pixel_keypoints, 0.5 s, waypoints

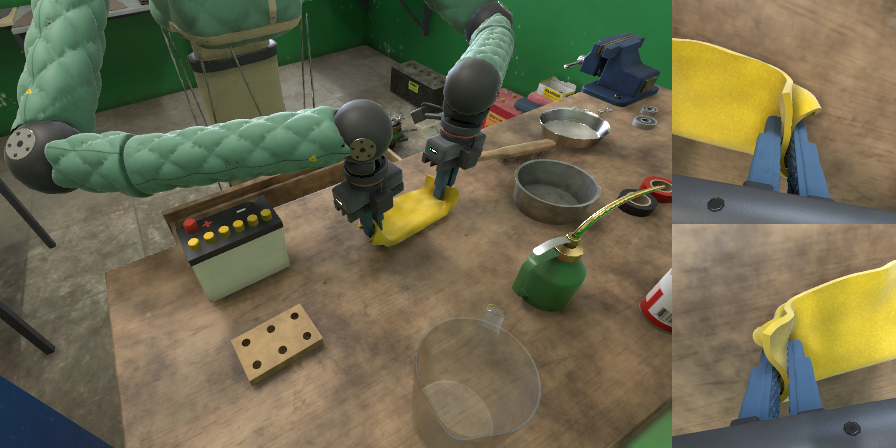R 67 7 680, 15 65 74, 82 -50 28, 8. L 211 -65 744, -5 76 65, 83 -33 45, 7. Base. Camera 1396, -5 -71 -70

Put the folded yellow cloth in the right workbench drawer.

R529408462530491468540482466 L624344469611428471603433474 B500501500
